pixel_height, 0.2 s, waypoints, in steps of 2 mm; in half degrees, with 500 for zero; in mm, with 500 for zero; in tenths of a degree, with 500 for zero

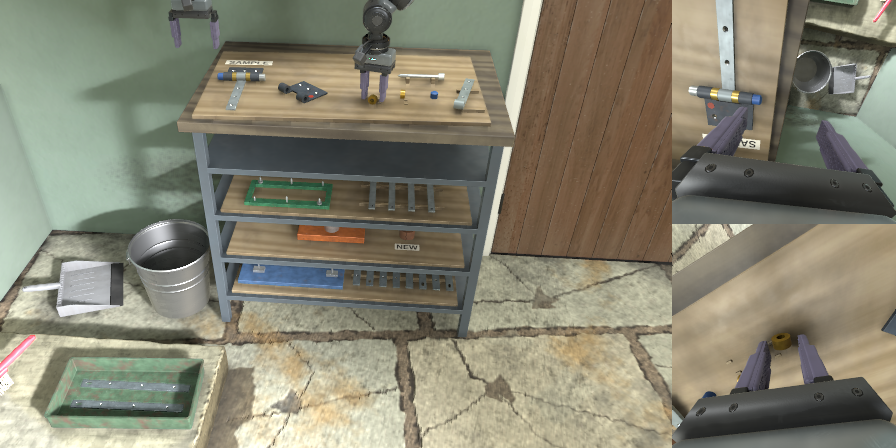R 102 717 1483, 0 100 0, -95 0 33, 38. L -374 628 1612, 0 100 0, -100 0 8, 94. Base. Camera 1590, 0 61 79, 100 0 0

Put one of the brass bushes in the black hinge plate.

R373095435500500500462 L196041481 B500500500
